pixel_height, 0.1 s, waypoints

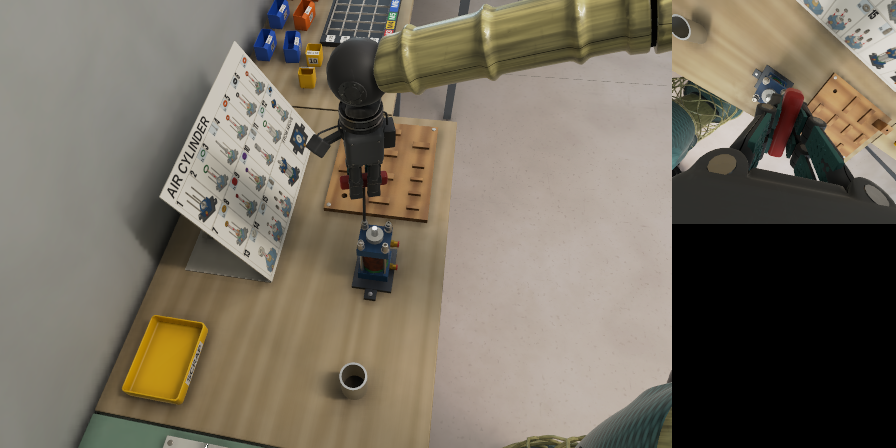R 3 670 539, 0 100 0, -11 0 99, 16. Base. Camera 921, -5 83 56, 100 7 0

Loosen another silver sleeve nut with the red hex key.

R363184246500500500484 B500500500
